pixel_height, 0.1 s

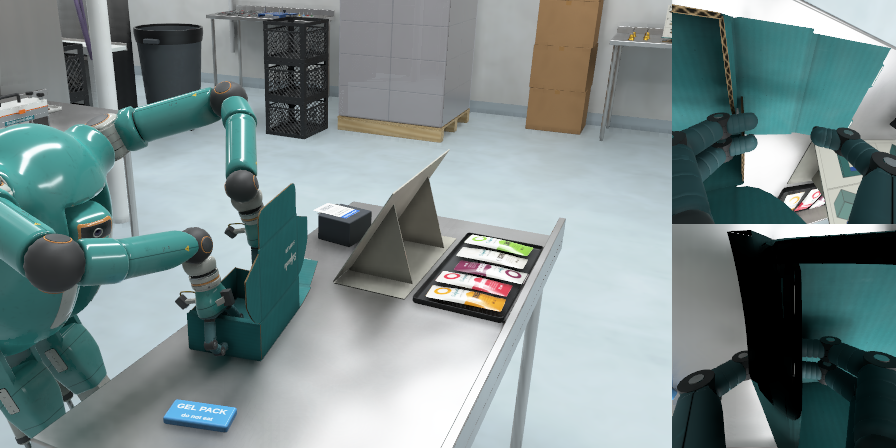R -212 779 1241, 25 97 -7, 28 0 96, 11, tips 0 -12 125, 12 16 128, -12 15 129. L -138 719 1514, 27 94 23, 19 -28 94, 48, tips 0 33 130, 12 -31 131, -12 -32 131. Base. Camera 797, 0 37 93, 100 -1 0

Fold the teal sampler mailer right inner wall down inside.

R228349018499500498489t500513495i500494499m500483492 L274268071502500501504t500500500i500497501m500495503 B500500500
